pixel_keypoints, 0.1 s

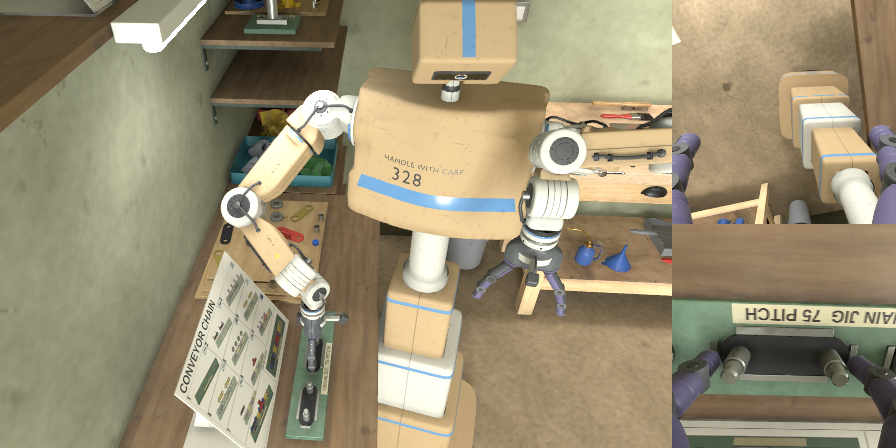R -56 331 1382, 0 78 62, -8 62 -78, 100, tips 0 -59 146, 0 58 147. L 338 141 967, 1 78 63, -96 -18 23, 126, tips 0 75 146, 0 -74 147. Base. Camera 1160, 0 -78 -63

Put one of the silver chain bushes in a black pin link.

R476635495479656493475707497i500501500 L696540500641600500722625500 B500500500
